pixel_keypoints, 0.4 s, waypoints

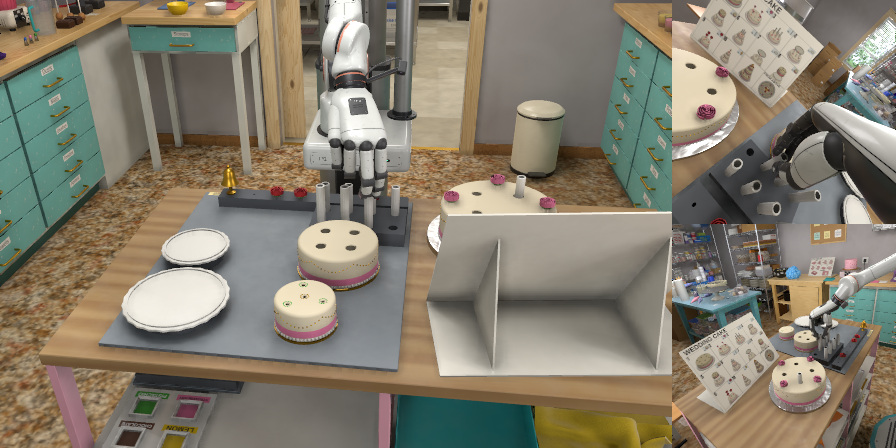R 65 -75 1265, 2 86 50, 14 49 -86, 7, tips 21 50 176, 34 79 178, 9 79 178, -14 58 83, -30 58 75. Base. Camera 694, -2 -87 -50

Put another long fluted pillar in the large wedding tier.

R537321476536405475537410480t501507498i499496499m500496498r499502497l500501497 B500500500
